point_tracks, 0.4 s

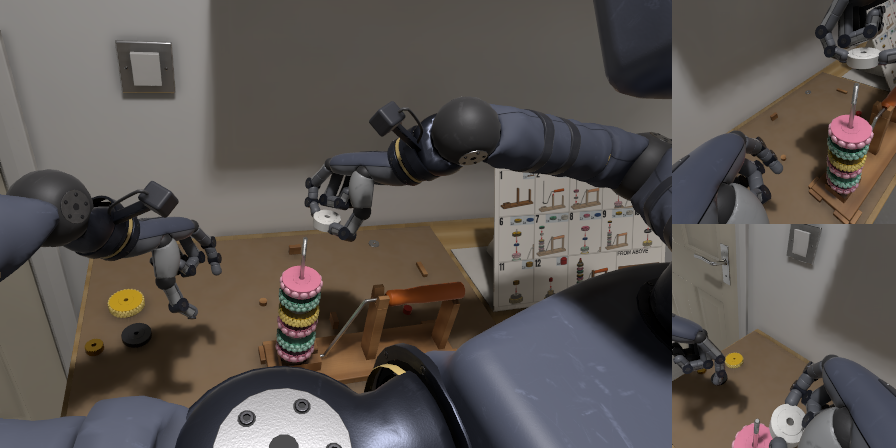R -19 3 658, -47 84 28, -56 -53 63, 18, tips 17 23 107, 17 68 108, 6 45 63, -10 43 56, -22 42 51. L -170 83 644, 34 81 47, -18 55 -81, 44, tips 15 -6 121, 15 -87 122, 6 -43 74, -10 -40 66, -21 -39 59. Base. Camera 670, 11 -81 -58
0: (365.1, 145.2, 0.624)
1: (328.4, 233.4, 0.646)
2: (312.7, 218.0, 0.670)
3: (0.017, 0.023, 0.107)
4: (0.017, 0.068, 0.108)
5: (0.006, 0.045, 0.063)
6: (-0.010, 0.043, 0.056)
7: (-0.022, 0.042, 0.051)
10: (155.2, 210.5, 0.587)
11: (192.7, 304.4, 0.618)
12: (212.6, 271.5, 0.670)
13: (0.015, -0.006, 0.121)
14: (0.015, -0.087, 0.122)
15: (0.006, -0.043, 0.074)
16: (-0.010, -0.040, 0.066)
17: (-0.021, -0.039, 0.059)
base: (0.000, 0.000, 0.000)

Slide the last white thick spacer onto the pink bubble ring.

0: (359.0, 149.8, 0.610)
1: (316.3, 233.5, 0.644)
2: (307.1, 223.0, 0.658)
3: (0.017, 0.035, 0.102)
4: (0.019, 0.054, 0.102)
7: (-0.021, 0.041, 0.051)
10: (155.3, 210.2, 0.587)
11: (192.6, 304.4, 0.617)
12: (212.8, 271.1, 0.670)
15: (0.006, -0.043, 0.075)
base: (0.000, 0.000, 0.001)
